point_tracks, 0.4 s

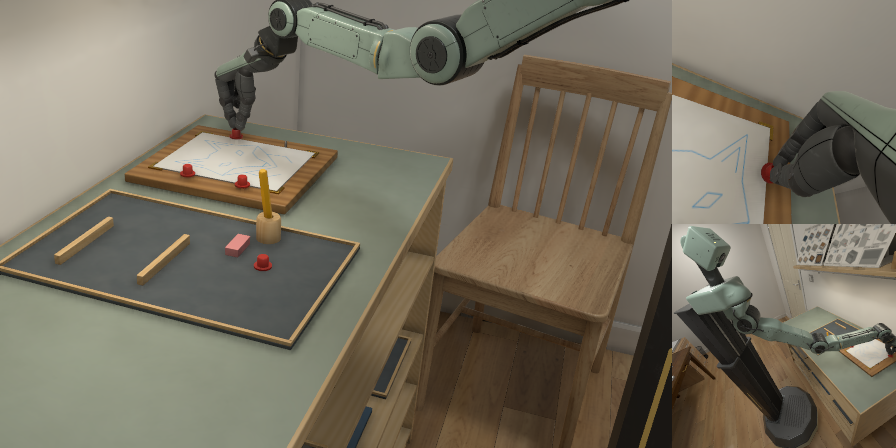R -203 -212 1602, -6 89 45, -78 -32 53, 0, tips 19 47 149, 22 63 150, 8 52 90, -13 48 80. Camera 616, 6 -89 -46
0: (236.0, 61.9, 1.547)
1: (239.4, 120.7, 1.596)
2: (232.4, 118.2, 1.607)
3: (0.019, 0.047, 0.149)
4: (0.022, 0.063, 0.150)
5: (0.008, 0.052, 0.090)
6: (-0.013, 0.048, 0.080)

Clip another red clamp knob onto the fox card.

0: (236.0, 70.6, 1.555)
1: (239.2, 128.8, 1.604)
2: (232.3, 126.3, 1.615)
3: (0.020, 0.054, 0.147)
4: (0.023, 0.056, 0.148)
5: (0.008, 0.052, 0.084)
6: (-0.013, 0.049, 0.075)
